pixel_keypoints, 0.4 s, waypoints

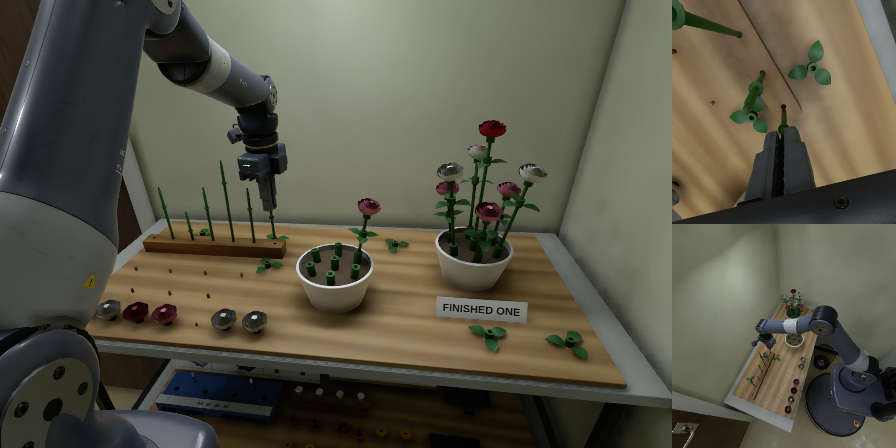R -142 -43 792, 4 87 48, 37 -46 81, 5. Base. Camera 477, -4 -88 -48

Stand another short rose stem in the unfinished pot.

R430337407438432408443428404 B500500500
